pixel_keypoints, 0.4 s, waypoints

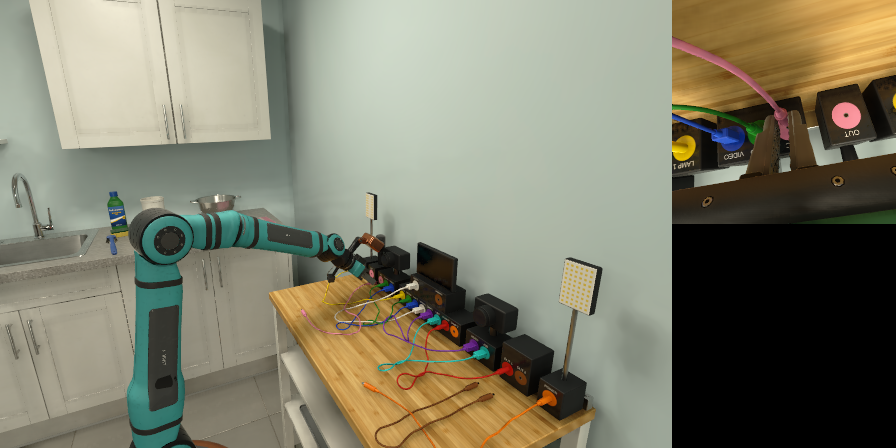R 128 207 1366, 67 57 48, -43 -24 87, 11. Camera 1482, -3 -96 -27

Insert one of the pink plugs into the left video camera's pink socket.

R515555506539581508535579501
